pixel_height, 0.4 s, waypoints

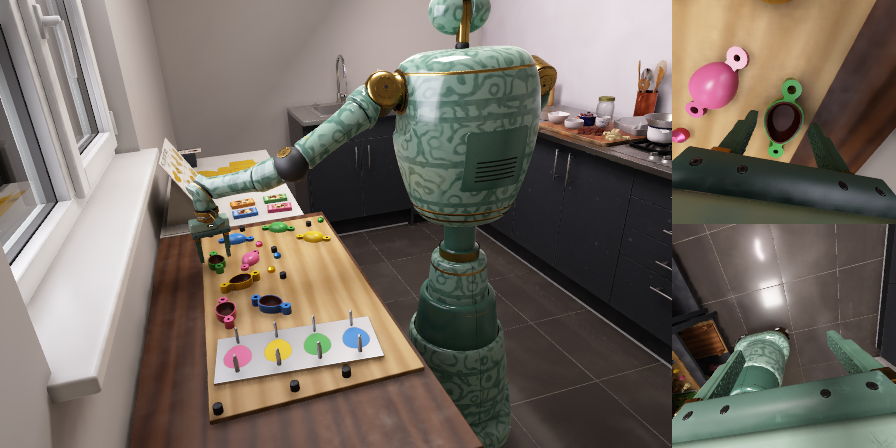R 503 590 1857, 0 100 0, 96 0 27, 110. L -408 645 1276, 1 100 -1, -92 0 -40, 68. Base. Camera 695, -3 40 91, 100 6 0

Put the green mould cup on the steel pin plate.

R468163104 L216260030500500500500 B500500500
